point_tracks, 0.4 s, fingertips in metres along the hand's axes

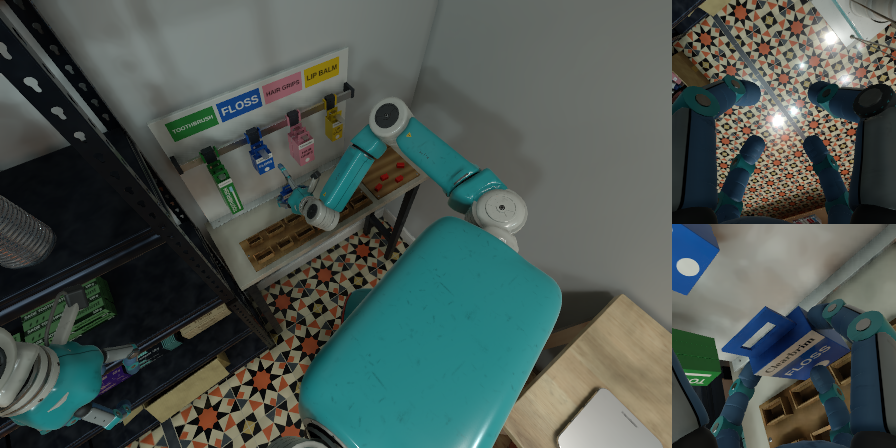R -145 -98 986, -51 -36 78, 27 79 54, 124, tips 0 -98 105, 31 0 124, 0 39 123, -31 0 124. L -296 213 404, -2 51 86, 66 -64 40, 48, tips 0 31 123, 30 0 124, 0 -30 124, -30 0 124. Base. Camera 976, 1 -52 -86
0: (305.8, 203.7, 0.892)
1: (280.9, 172.0, 0.946)
2: (296.9, 210.4, 1.025)
3 thumb: (0.000, -0.098, 0.105)
4 index: (0.031, 0.000, 0.124)
5 middle: (0.000, 0.039, 0.123)
6 ring: (-0.031, 0.000, 0.124)
10: (32.2, 379.4, 0.301)
11: (131.5, 365.6, 0.417)
12: (81.7, 409.6, 0.390)
13 thumb: (0.000, 0.031, 0.123)
14 index: (0.030, 0.000, 0.124)
15 middle: (0.000, -0.030, 0.124)
16 ring: (-0.030, 0.000, 0.124)
base: (0.000, 0.000, 0.000)

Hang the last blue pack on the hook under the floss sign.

0: (294.2, 183.9, 0.829)
1: (268.1, 150.9, 0.882)
2: (286.4, 193.3, 0.962)
3 thumb: (0.000, -0.099, 0.105)
4 index: (0.018, 0.000, 0.120)
6 ring: (-0.018, 0.000, 0.120)
10: (31.7, 379.2, 0.300)
11: (131.4, 365.4, 0.417)
12: (81.4, 409.5, 0.390)
14 index: (0.031, 0.000, 0.124)
15 middle: (0.000, -0.031, 0.124)
16 ring: (-0.031, 0.000, 0.124)
